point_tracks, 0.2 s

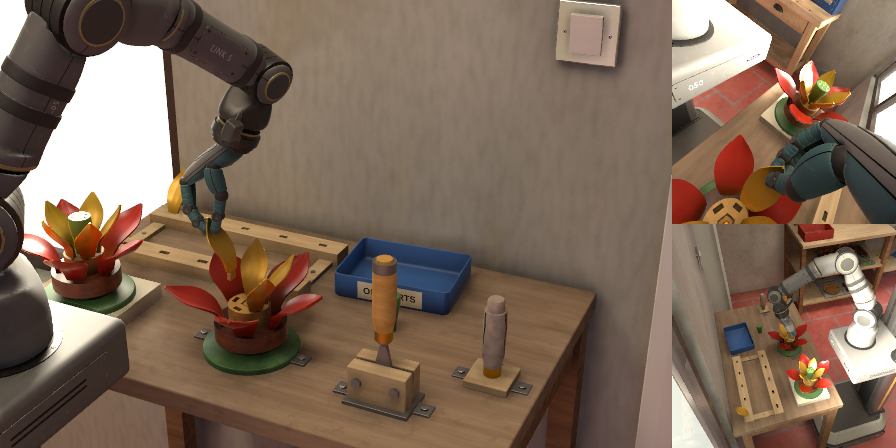R -168 3 1430, 15 98 11, -89 8 45, 0, tips 14 33 104, 18 46 103, 4 44 100. Base. Camera 1592, -1 -90 -43
0: (195.4, 136.4, 1.417)
1: (216.1, 224.7, 1.426)
2: (203.7, 225.9, 1.435)
3: (0.014, 0.033, 0.104)
4: (0.018, 0.046, 0.103)
5: (0.004, 0.044, 0.100)
base: (0.000, 0.000, 0.000)

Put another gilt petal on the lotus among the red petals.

0: (195.7, 155.7, 1.423)
1: (217.4, 243.2, 1.431)
2: (204.7, 244.6, 1.439)
3: (0.014, 0.040, 0.101)
4: (0.017, 0.042, 0.101)
5: (0.004, 0.041, 0.099)
